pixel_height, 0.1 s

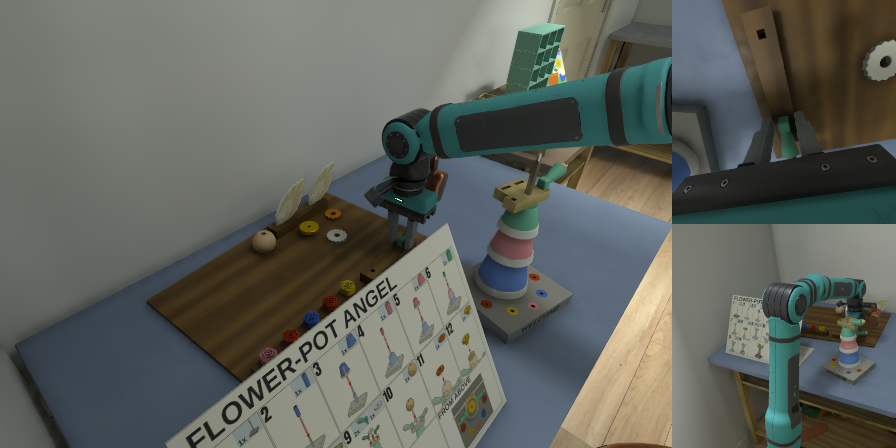R 136 537 700, 0 100 0, -78 0 63, 29. Base. Camera 586, 0 58 81, 100 -1 0

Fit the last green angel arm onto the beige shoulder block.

R400239048 B500500500
